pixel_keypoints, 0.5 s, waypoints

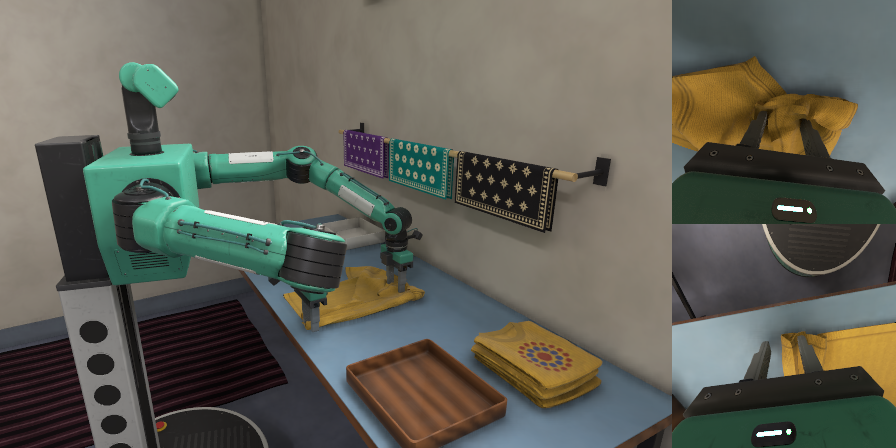R -66 262 1184, 2 95 32, -45 -28 85, 40. L 186 189 1384, 3 95 31, 45 27 -85, 50. Base. Camera 637, -3 -95 -31

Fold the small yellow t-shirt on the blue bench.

R473557485479627485470612486 L558510492564570492551559492 B500500500
